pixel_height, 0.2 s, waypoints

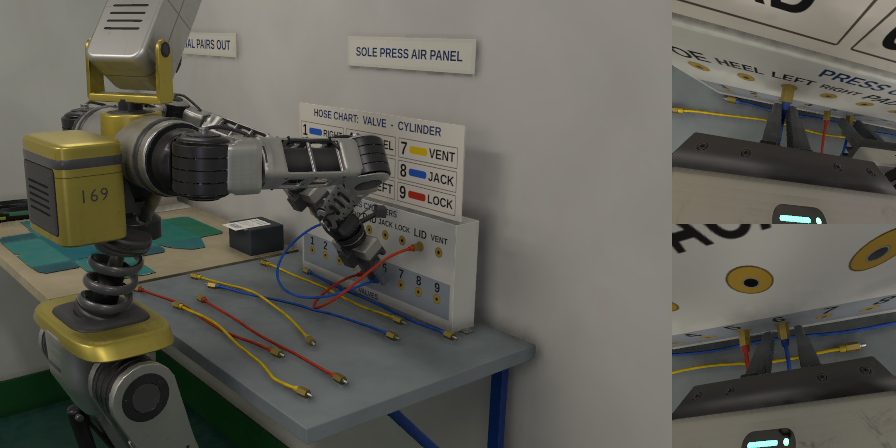R 94 545 1644, 45 81 37, 63 0 -78, 30. L -20 450 1769, 47 81 35, 60 0 -80, 9. Base. Camera 617, 0 25 97, 100 -1 0

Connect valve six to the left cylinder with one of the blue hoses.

R376275073 L325221166500500500521
